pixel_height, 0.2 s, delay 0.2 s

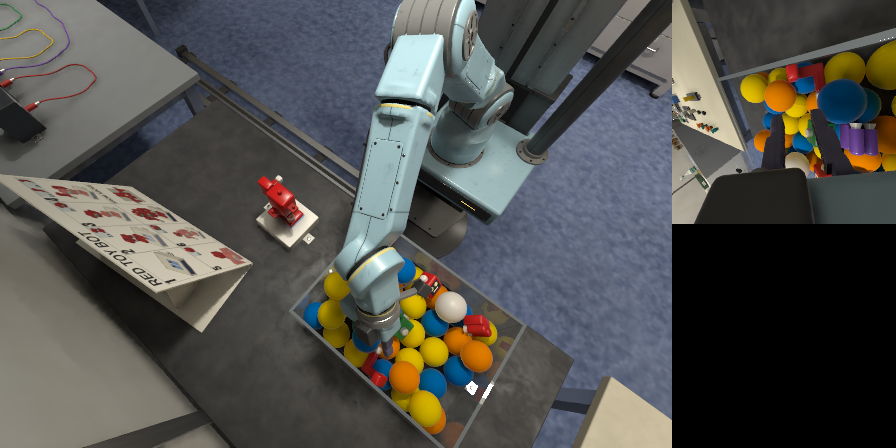R 92 599 33, 21 82 -54, -65 53 55, 27. Base. Camera 763, 1 91 41, 100 -1 0

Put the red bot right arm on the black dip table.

R381372119504502505499 B500500500
